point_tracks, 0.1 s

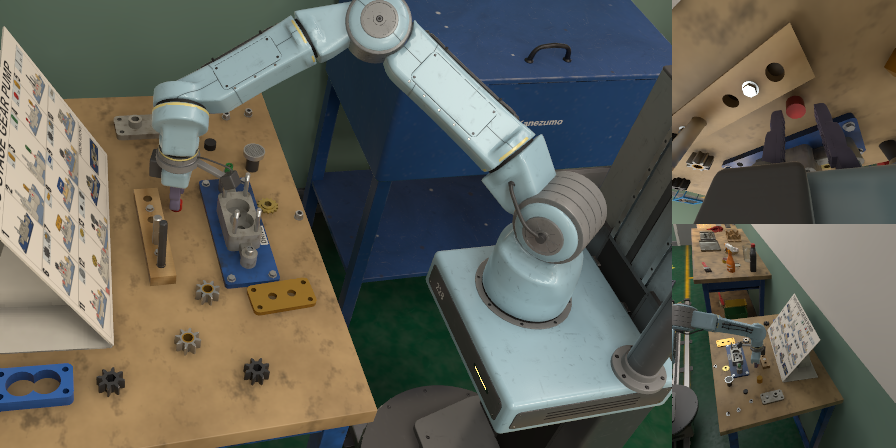R -269 -39 1474, -17 70 69, 6 -70 72, 31. Camera 1071, 17 -70 -69
0: (177.8, 145.4, 1.391)
1: (171.6, 210.2, 1.456)
2: (177.3, 189.7, 1.492)

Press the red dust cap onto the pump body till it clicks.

0: (177.6, 149.7, 1.398)
1: (171.4, 214.0, 1.463)
2: (177.0, 193.6, 1.500)
